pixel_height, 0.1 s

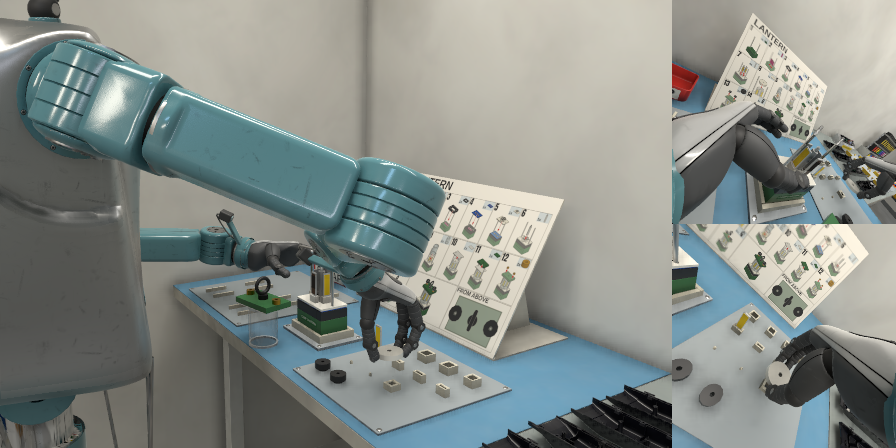R 82 394 931, 0 100 0, 85 0 53, 34, tips 15 21 124, 24 70 126, 6 71 126. L -57 348 1204, 52 17 -84, -85 0 -53, 72, tips 15 -3 124, 23 -90 125, 7 -90 125. Base. Camera 455, 0 21 98, 100 -1 0

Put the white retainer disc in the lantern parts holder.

R391365038500500500484t501509499i500495499m500495498 L304269107500500500501t500500500i500501500m500501500
